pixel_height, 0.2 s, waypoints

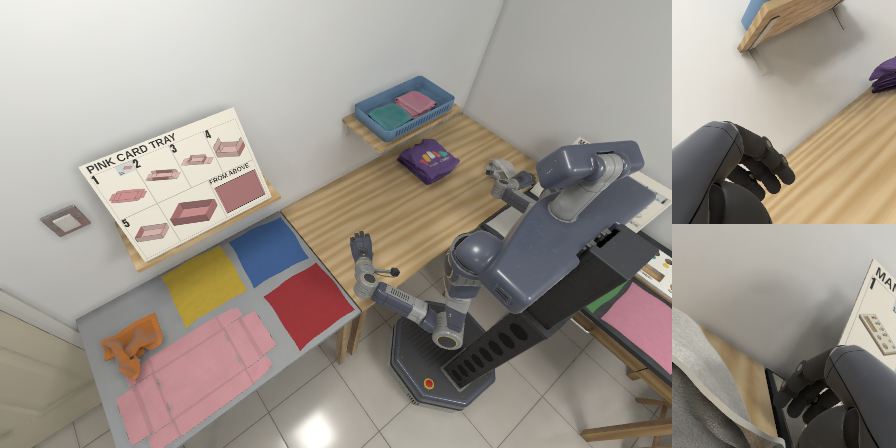R 916 1191 1105, 50 80 33, 69 -60 40, 35, tips 15 22 124, 21 72 125, 4 72 125, -12 72 121, -28 75 110. L 139 1103 687, 9 81 58, 12 57 -81, 35, tips 15 -22 124, 21 -72 126, 4 -72 125, -13 -72 122, -28 -75 109. Base. Camera 1225, 2 81 58, 100 -2 0

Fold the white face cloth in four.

R520182033500500500497t500505499i500498500m500499500r500494500l500494500 L365245123500500500501t500500500i500500500m500501500r500501500l500501500 B500500500
